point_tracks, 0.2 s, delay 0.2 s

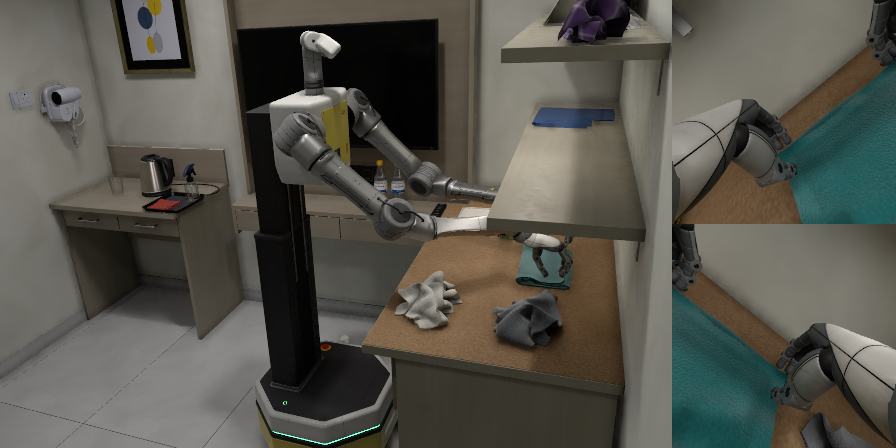R 667 145 1816, 27 92 30, 93 -16 -34, 30, tips 15 27 134, 25 73 136, 6 73 135, -11 73 131. L 755 64 2012, 25 94 25, -84 8 54, 30, tips 15 -28 134, 24 -74 135, 6 -73 135, -11 -72 131. Base. Camera 887, -7 -93 -36
0: (545.8, 234.7, 1.780)
1: (543.9, 271.4, 1.824)
2: (560.9, 269.2, 1.807)
3: (0.015, 0.027, 0.134)
4: (0.025, 0.073, 0.136)
5: (0.006, 0.073, 0.135)
6: (-0.011, 0.073, 0.131)
10: (551.3, 208.7, 1.983)
11: (549.4, 242.3, 2.026)
12: (564.5, 241.5, 1.999)
13: (0.015, -0.028, 0.134)
14: (0.024, -0.074, 0.135)
15: (0.006, -0.073, 0.135)
16: (-0.011, -0.072, 0.131)
base: (0.000, 0.000, 0.000)

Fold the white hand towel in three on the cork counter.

0: (546.0, 235.2, 1.780)
1: (544.5, 271.8, 1.823)
2: (561.2, 269.6, 1.807)
3: (0.015, 0.028, 0.135)
4: (0.025, 0.073, 0.135)
5: (0.006, 0.072, 0.135)
10: (551.4, 208.8, 1.983)
11: (550.1, 242.4, 2.025)
12: (564.7, 241.4, 1.999)
13: (0.015, -0.029, 0.134)
14: (0.024, -0.073, 0.135)
15: (0.006, -0.073, 0.136)
16: (-0.011, -0.073, 0.131)
